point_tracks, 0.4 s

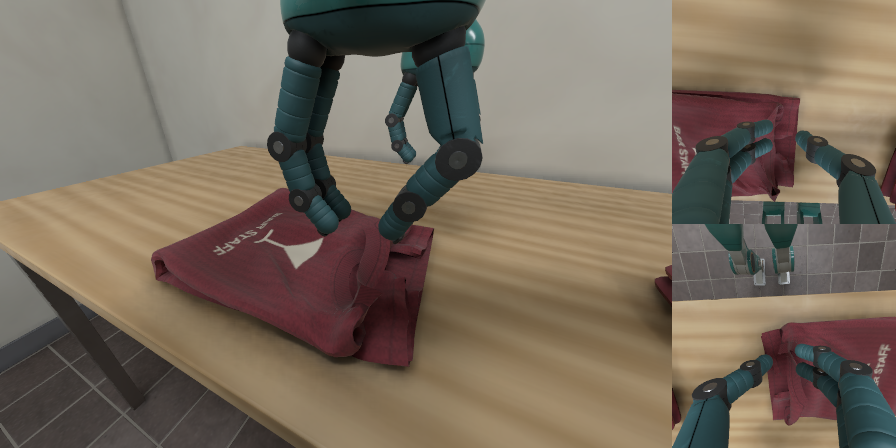R 17 -9 158, -1 88 48, -90 -21 38, 24, tips 0 -21 146, 12 20 147, -12 20 147. L 125 -102 338, 1 89 46, 90 19 -38, 24, tips 0 21 146, 12 -20 147, -12 -20 147. Base. Head 26 29. Camera 217, 0 -88 -48
0: (377.4, -47.7, 0.101)
1: (394.4, 216.8, 0.150)
2: (330.9, 204.0, 0.167)
3: (0.000, -0.021, 0.146)
4: (0.012, 0.020, 0.147)
5: (-0.012, 0.020, 0.147)
10: (440.7, 45.3, 0.282)
11: (440.7, 151.5, 0.329)
12: (407.7, 149.1, 0.346)
13: (0.000, 0.021, 0.146)
14: (0.012, -0.020, 0.147)
15: (-0.012, -0.020, 0.147)
base: (0.000, 0.000, 0.000)
head: (0.450, 0.498)

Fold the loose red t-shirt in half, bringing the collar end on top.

0: (361.5, -29.7, 0.107)
1: (378.2, 217.2, 0.158)
2: (329.0, 207.3, 0.171)
3: (0.000, -0.017, 0.146)
4: (0.012, 0.016, 0.147)
5: (-0.012, 0.016, 0.147)
10: (432.0, 47.6, 0.284)
11: (430.3, 152.6, 0.333)
12: (404.0, 150.7, 0.346)
13: (0.000, 0.017, 0.146)
14: (0.012, -0.016, 0.147)
15: (-0.012, -0.016, 0.147)
